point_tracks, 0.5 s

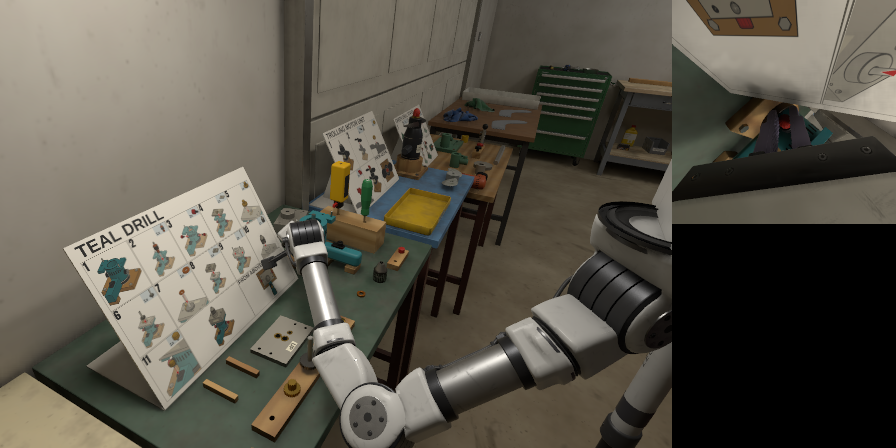R -94 68 1008, -15 19 97, -69 -72 3, 16. Base. Camera 593, 5 -88 -47
0: (300.9, 243.6, 0.891)
1: (302.6, 255.2, 1.007)
2: (292.7, 244.9, 1.009)
base: (0.000, 0.000, 0.000)

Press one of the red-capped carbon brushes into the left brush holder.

0: (304.7, 240.5, 0.905)
1: (303.7, 250.0, 1.021)
2: (298.2, 244.3, 1.021)
base: (0.000, 0.000, 0.001)
